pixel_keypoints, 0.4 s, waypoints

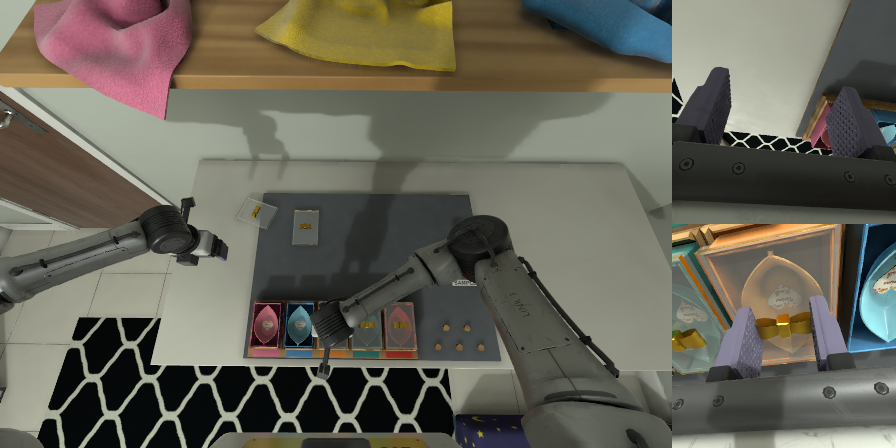R -9 271 702, 0 37 93, -100 -1 0, 41. L -335 74 676, 0 36 93, 100 1 0, 81. Base. Head 0 69. Camera 824, 0 -36 -93

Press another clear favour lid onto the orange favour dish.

R495648519506649516487649516 L345519500390541500351541500 B500500500 E500500
